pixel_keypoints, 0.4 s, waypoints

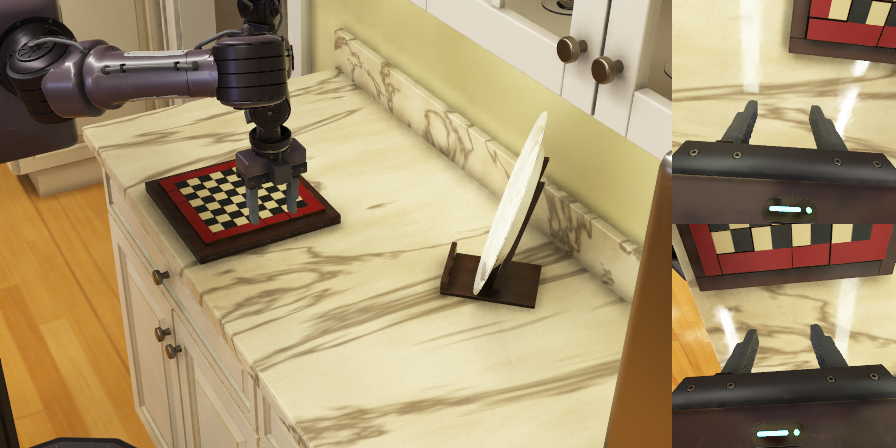R -108 -22 1824, 0 83 56, 88 -26 40, 60. L -149 -250 2165, 0 83 55, -87 27 -41, 60. Base. Camera 1096, 0 -83 -55

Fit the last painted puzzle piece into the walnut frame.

done
